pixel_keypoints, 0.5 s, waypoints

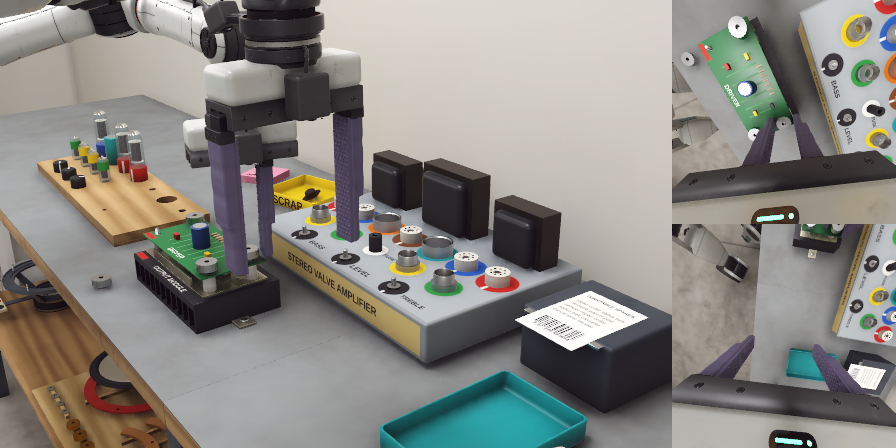R -38 16 706, 3 93 36, 82 -23 52, 108. L -111 30 980, 2 93 36, 95 -14 29, 35. Camera 1288, -3 -93 -36

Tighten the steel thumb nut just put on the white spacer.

R450332500 L406397499416521517408546481
